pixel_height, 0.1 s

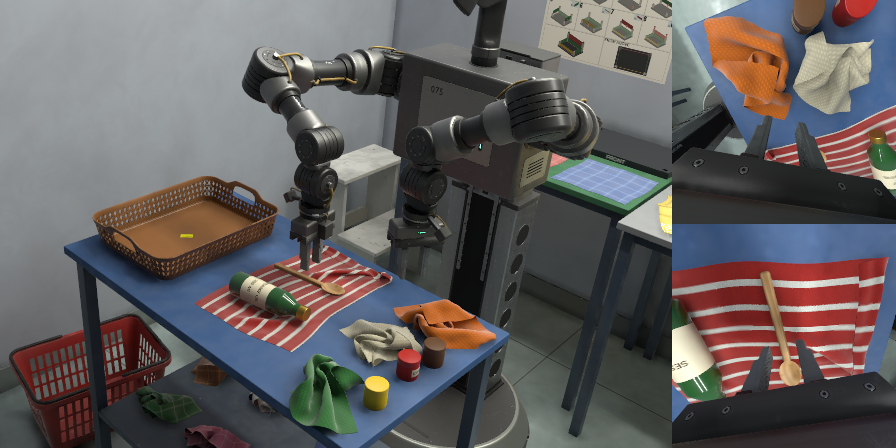R 2 892 1505, 0 100 0, 57 0 82, 34. L 216 824 1372, 0 100 0, -96 0 -29, 34. Base. Camera 947, 3 47 88, 100 -7 0

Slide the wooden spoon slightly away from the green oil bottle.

R311267040500499500500 L410270123 B500500500
